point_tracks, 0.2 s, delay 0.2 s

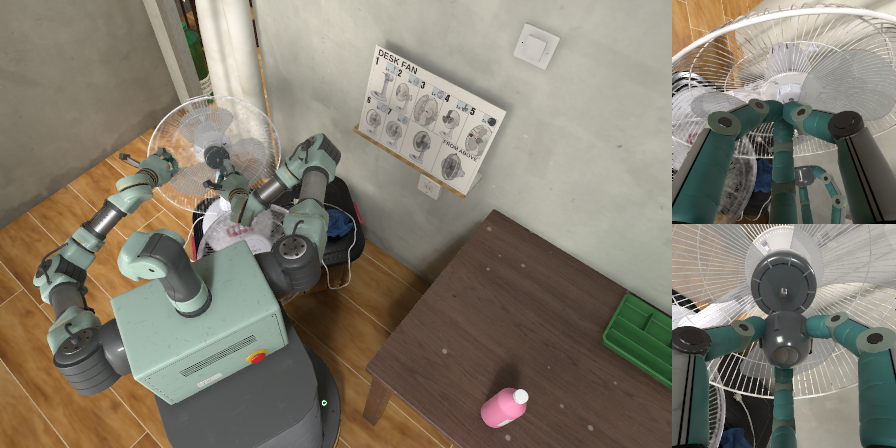R -353 -169 1486, -38 -56 73, 78 -62 -7, 38, tips 0 -25 145, 24 15 145, -24 14 146. L -519 -202 1413, 6 -47 88, 3 -88 -47, 0, tips 0 7 146, 7 -4 146, -7 -5 147. Base. Camera 1949, 0 -54 -84
0: (234.9, 189.9, 1.398)
1: (220.1, 176.7, 1.489)
2: (233.7, 165.6, 1.484)
3: (0.000, -0.025, 0.145)
4: (0.024, 0.015, 0.145)
5: (-0.024, 0.014, 0.146)
10: (151.9, 172.5, 1.308)
11: (167.3, 154.9, 1.408)
12: (168.2, 161.0, 1.418)
13: (0.000, 0.007, 0.146)
14: (0.007, -0.004, 0.146)
15: (-0.007, -0.005, 0.147)
base: (0.000, 0.000, 0.000)

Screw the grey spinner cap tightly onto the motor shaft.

0: (232.7, 188.5, 1.402)
1: (219.8, 174.1, 1.491)
2: (229.9, 165.8, 1.488)
3: (0.000, 0.004, 0.129)
4: (-0.014, -0.008, 0.116)
5: (0.015, -0.009, 0.116)
10: (152.8, 171.3, 1.316)
11: (168.1, 153.9, 1.417)
12: (169.0, 160.0, 1.426)
13: (0.000, 0.003, 0.145)
14: (0.003, -0.002, 0.144)
15: (-0.001, -0.003, 0.145)
